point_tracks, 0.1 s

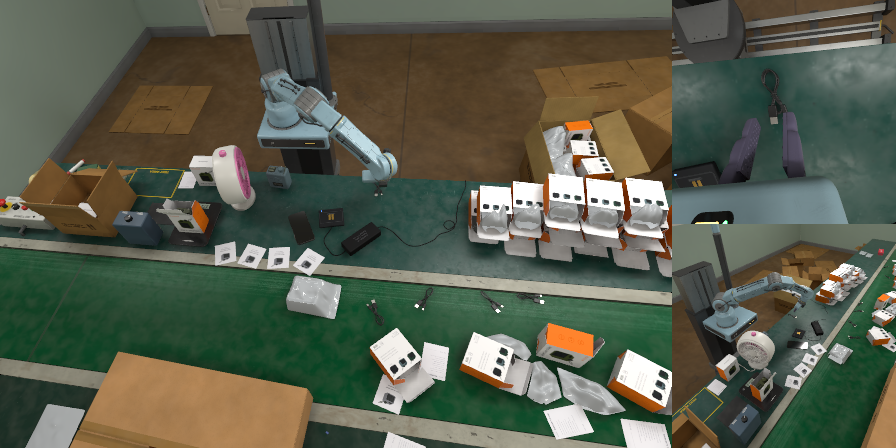R 184 -173 1619, 10 15 98, 99 -4 -10, 28. Base. Camera 1312, -10 -58 -81
0: (381.8, 171.1, 1.501)
1: (375.4, 179.6, 1.621)
2: (387.5, 179.0, 1.617)
base: (0.000, 0.000, 0.000)

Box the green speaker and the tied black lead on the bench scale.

0: (381.4, 172.8, 1.530)
1: (374.8, 181.2, 1.650)
2: (386.6, 180.4, 1.646)
